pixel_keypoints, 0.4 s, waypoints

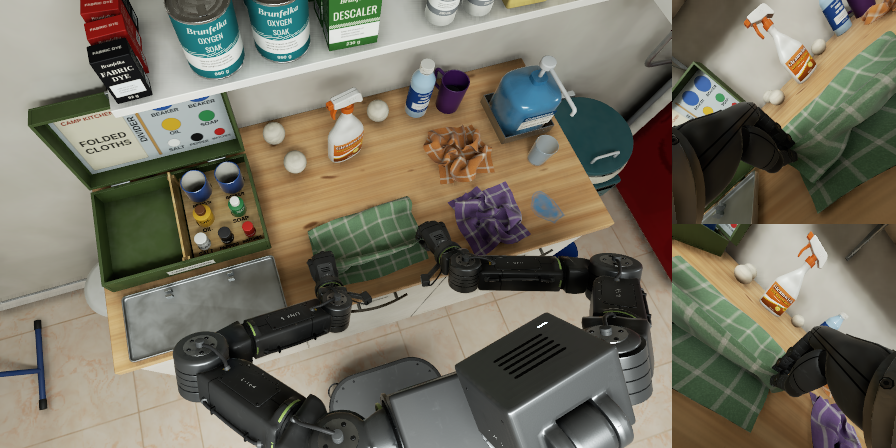R 217 34 1187, -11 8 99, -33 -94 4, 0, tips 13 27 104, 19 40 105, 6 39 105, -11 39 102, -23 40 92. L -23 101 1158, -8 8 99, 21 98 -6, 0, tips 13 -28 104, 18 -39 105, 5 -39 106, -11 -38 102, -23 -40 91. Base. Camera 2077, 1 -37 -93

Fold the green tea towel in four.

R598517503584526503581516503t503527489i496485493m498493496r500500500l500501500 L493562503491566502489555502t503474489i497515492m499509495r500500500l500500500 B500500500
